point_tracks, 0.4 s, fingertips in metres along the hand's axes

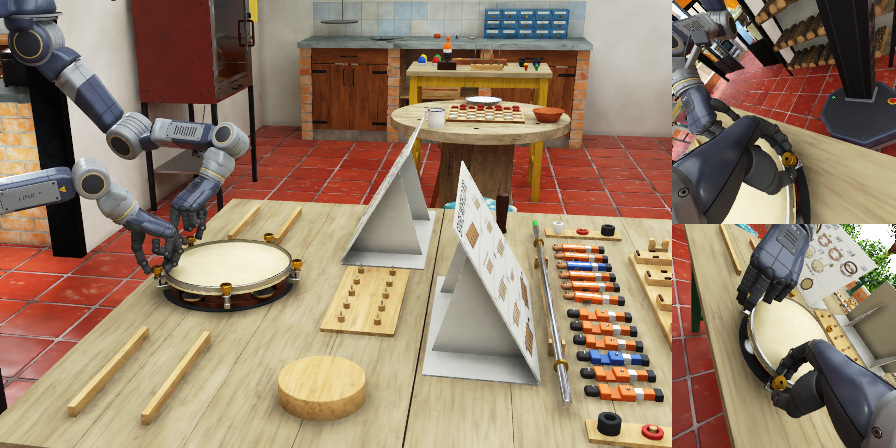R -368 87 1533, 0 95 32, 87 -16 47, 23, tips 15 28 124, 24 66 125, 6 66 124, -10 42 57, -22 41 51. L -331 28 1698, 1 94 33, 75 -23 63, 24, tips 14 -27 124, 24 -67 125, 6 -67 125, -10 -40 62, -22 -39 56. Base. Camera 654, -1 -94 -33
0: (151.1, 209.6, 1.495)
1: (145.7, 267.3, 1.523)
2: (166.1, 263.3, 1.543)
3 thumb: (0.015, 0.028, 0.124)
4 index: (0.024, 0.066, 0.125)
5 middle: (0.006, 0.066, 0.124)
6 ring: (-0.010, 0.042, 0.057)
7 little: (-0.022, 0.041, 0.051)
10: (185.4, 184.5, 1.658)
11: (198.0, 232.9, 1.712)
12: (181.0, 237.6, 1.684)
13 thumb: (0.014, -0.027, 0.124)
14 index: (0.024, -0.067, 0.125)
15 middle: (0.006, -0.067, 0.125)
16 ring: (-0.010, -0.040, 0.062)
17 little: (-0.022, -0.039, 0.056)
base: (0.000, 0.000, 0.000)

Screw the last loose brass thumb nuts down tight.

0: (150.9, 209.8, 1.494)
1: (151.1, 269.6, 1.512)
2: (160.4, 261.2, 1.554)
3 thumb: (0.015, 0.027, 0.124)
4 index: (0.024, 0.067, 0.125)
5 middle: (0.006, 0.067, 0.125)
6 ring: (-0.010, 0.041, 0.062)
7 little: (-0.021, 0.040, 0.057)
10: (185.1, 184.6, 1.658)
11: (190.8, 231.9, 1.719)
12: (187.3, 238.8, 1.676)
16 ring: (-0.010, -0.041, 0.066)
17 little: (-0.021, -0.039, 0.059)
